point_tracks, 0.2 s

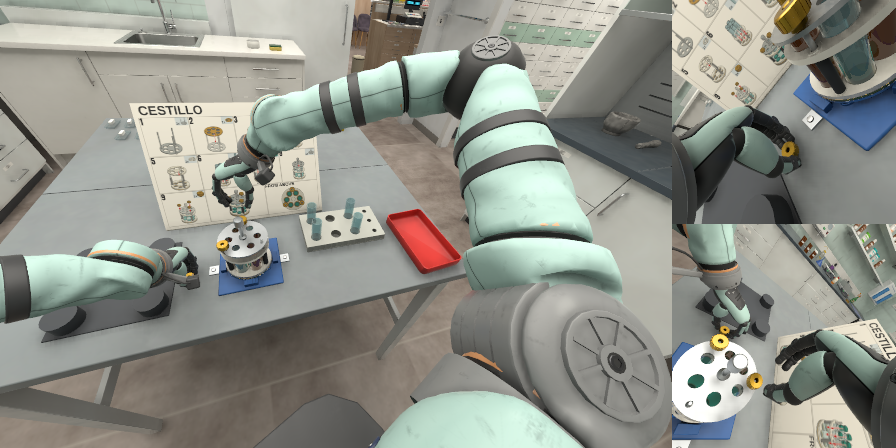R -207 -46 494, -10 69 71, -99 -16 2, 30, tips 13 18 105, 20 60 105, 6 61 105. L -324 118 520, -9 70 71, 22 71 -67, 18, tips 12 -25 104, 20 -55 105, 5 -56 105. Base. Camera 496, 9 -69 -71
0: (222.5, 148.5, 0.409)
1: (248.0, 203.0, 0.494)
2: (224.9, 199.2, 0.495)
3: (0.013, 0.018, 0.105)
4: (0.020, 0.060, 0.105)
5: (0.006, 0.061, 0.105)
10: (165.3, 241.5, 0.434)
11: (186.4, 284.0, 0.507)
12: (189.8, 269.2, 0.532)
13: (0.012, -0.025, 0.104)
14: (0.020, -0.055, 0.105)
15: (0.005, -0.056, 0.105)
base: (0.000, 0.000, 0.000)

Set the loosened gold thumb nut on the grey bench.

0: (225.9, 161.9, 0.421)
1: (250.3, 212.9, 0.506)
2: (227.6, 209.2, 0.507)
3: (0.012, 0.018, 0.105)
5: (0.006, 0.060, 0.105)
10: (161.3, 235.4, 0.423)
11: (183.2, 280.7, 0.494)
12: (187.3, 264.0, 0.522)
13: (0.012, -0.022, 0.104)
14: (0.020, -0.058, 0.105)
15: (0.005, -0.058, 0.105)
